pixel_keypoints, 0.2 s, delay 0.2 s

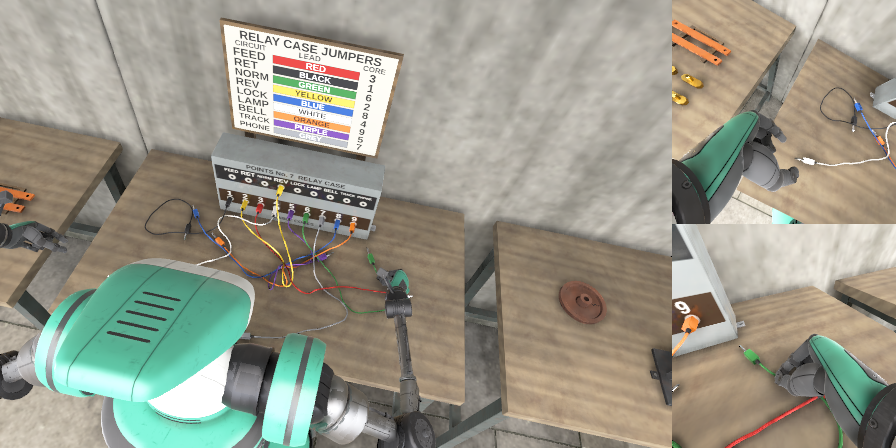R 145 172 1376, -50 3 87, 75 -49 45, 0, tips 16 44 125, 17 53 126, 6 44 63, -10 41 57, -22 41 52. L -734 54 1149, 67 45 59, 47 36 -80, 28, tips 15 -17 124, 15 -76 125, 6 -43 74, -10 -40 66, -22 -39 59. Base. Camera 2055, 11 -59 -80

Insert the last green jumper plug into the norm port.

R568580500542579500546574500t500511494i501487493m500500501r499501501l500500500 L178498500227533503227524497t500500500i500500500m500499500r500500500l500500500 B500500500
